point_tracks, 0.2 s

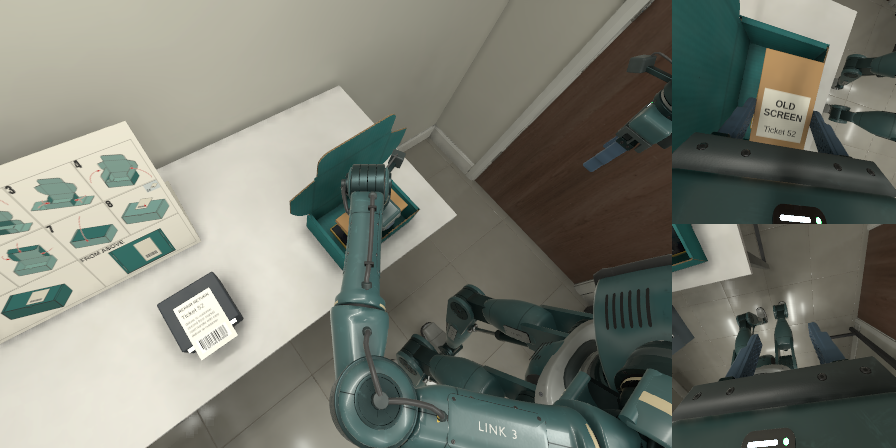R 502 -131 601, -12 39 91, 77 -54 33, 66. L 85 -30 708, 16 16 97, 66 72 -22, 75. Base. Camera 750, 13 -40 -91
0: (671.5, 107.6, 0.491)
1: (590.8, 164.4, 0.587)
2: (613.5, 142.9, 0.615)
10: (370.5, 196.5, 0.591)
11: (388.1, 224.9, 0.697)
12: (358.8, 194.5, 0.719)
base: (0.000, 0.000, 0.000)

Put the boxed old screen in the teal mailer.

0: (671.4, 107.7, 0.491)
1: (590.7, 164.6, 0.587)
2: (613.4, 143.0, 0.615)
10: (373.3, 198.6, 0.602)
11: (389.5, 226.1, 0.708)
12: (362.5, 196.0, 0.729)
